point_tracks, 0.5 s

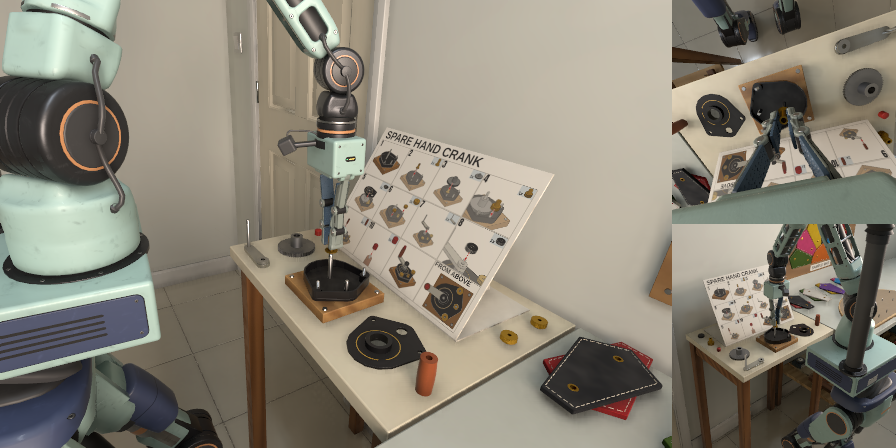R -7 21 722, -4 92 39, -51 -35 78, 13. Base. Camera 416, 5 -92 -39
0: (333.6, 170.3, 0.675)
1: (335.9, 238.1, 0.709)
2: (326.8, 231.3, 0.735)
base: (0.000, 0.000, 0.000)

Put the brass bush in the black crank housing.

0: (331.9, 191.5, 0.690)
1: (332.5, 255.4, 0.729)
2: (327.1, 250.9, 0.745)
